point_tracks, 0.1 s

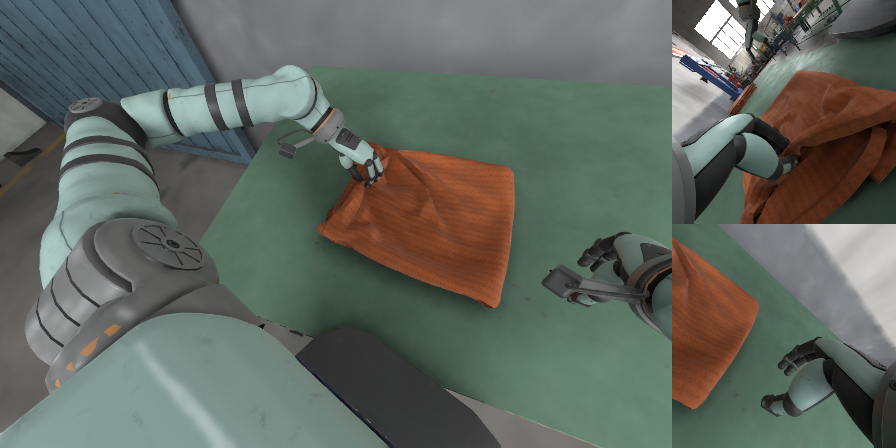R 304 68 314, 14 49 86, 63 -72 31, 40, tips 13 13 104, 18 66 105, 4 66 105. L 59 -88 523, 27 54 80, -86 -24 46, 1, tips 14 -34 103, 18 -47 104, 4 -48 104. Base. Head 38 50. Camera 468, -14 -49 -86
0: (685.3, 234.5, 0.210)
1: (574.9, 298.4, 0.304)
2: (591.1, 260.0, 0.323)
3: (0.013, 0.013, 0.104)
4: (0.018, 0.066, 0.105)
5: (0.004, 0.066, 0.105)
10: (350.6, 131.6, 0.427)
11: (359.3, 179.1, 0.528)
12: (368.4, 180.7, 0.518)
13: (0.014, -0.034, 0.103)
14: (0.018, -0.047, 0.104)
15: (0.004, -0.048, 0.104)
base: (0.000, 0.000, 0.000)
head: (0.664, 0.873)

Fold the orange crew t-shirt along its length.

0: (684.9, 234.5, 0.210)
1: (574.9, 298.5, 0.304)
2: (591.0, 259.9, 0.323)
10: (345.4, 131.9, 0.432)
11: (356.4, 179.1, 0.532)
12: (365.1, 180.5, 0.522)
13: (0.014, -0.042, 0.100)
14: (0.017, -0.039, 0.101)
15: (0.004, -0.046, 0.103)
